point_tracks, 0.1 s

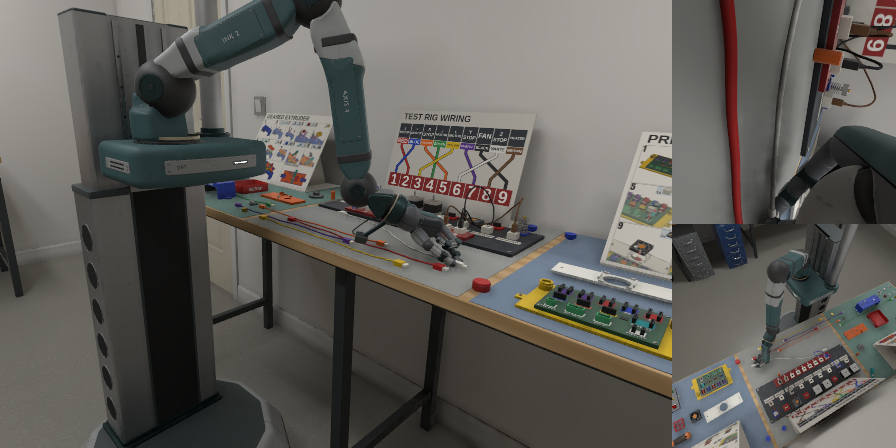R 233 72 817, 52 73 -44, 77 -16 62, 0, tips 15 38 124, 15 60 126, 6 43 72. Base. Camera 297, 3 -96 -27
0: (415.8, 215.4, 0.870)
1: (449.2, 260.1, 0.810)
2: (455.1, 258.0, 0.823)
3: (0.015, 0.038, 0.124)
4: (0.015, 0.060, 0.126)
5: (0.006, 0.043, 0.072)
base: (0.000, 0.000, 0.000)

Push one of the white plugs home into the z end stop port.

0: (416.6, 203.9, 0.862)
1: (450.0, 248.5, 0.802)
2: (456.1, 246.5, 0.815)
3: (0.017, 0.052, 0.119)
4: (0.018, 0.042, 0.120)
5: (0.006, 0.043, 0.069)
